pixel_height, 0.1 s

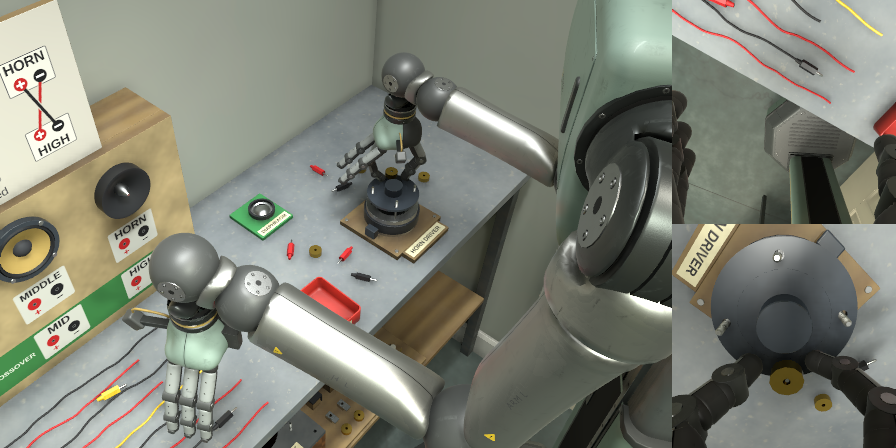R 127 890 996, 0 100 1, -100 0 -7, 30, tips 0 -25 145, 23 103 129, 0 23 147, -23 102 129. L -159 800 476, 0 100 0, 25 0 97, 126, tips 0 76 145, 23 -74 147, 0 -74 147, -23 -74 147. Base. Camera 1001, 1 72 69, 100 -1 0

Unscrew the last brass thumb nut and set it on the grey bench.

R391169110500500500501t500500500m500500499 L209376201 B500500500
